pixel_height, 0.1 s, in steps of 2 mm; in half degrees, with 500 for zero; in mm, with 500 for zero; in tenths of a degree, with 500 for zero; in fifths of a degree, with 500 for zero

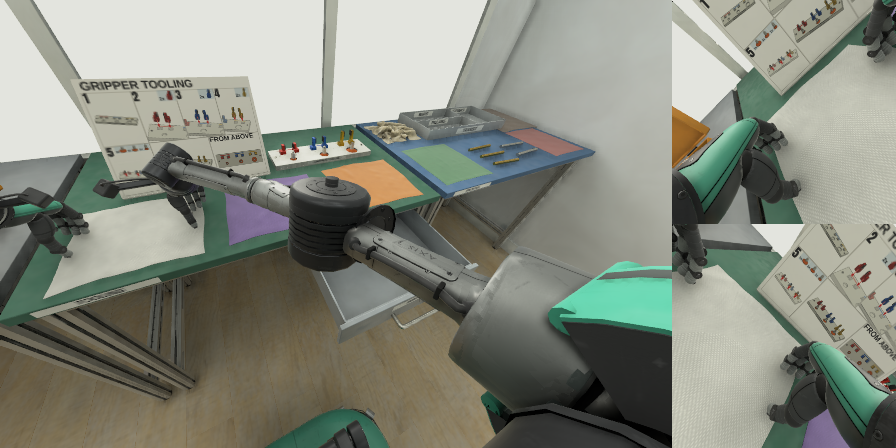R -352 421 438, 1 100 1, -56 0 83, 54, tips 15 12 124, 21 82 125, 4 81 125, -12 82 122, -28 84 109. L -562 420 336, 0 100 0, 31 0 -95, 54, tips 15 -13 124, 21 -81 126, 4 -82 125, -12 -82 121, -28 -83 109. Base. Head -26 35. Camera 1261, 5 69 72, 100 -7 0

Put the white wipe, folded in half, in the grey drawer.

R190215420500500500501t500500500i500500499m500500500r500500500l500500500 L073240420t500500500i500500500m500500500r500500500
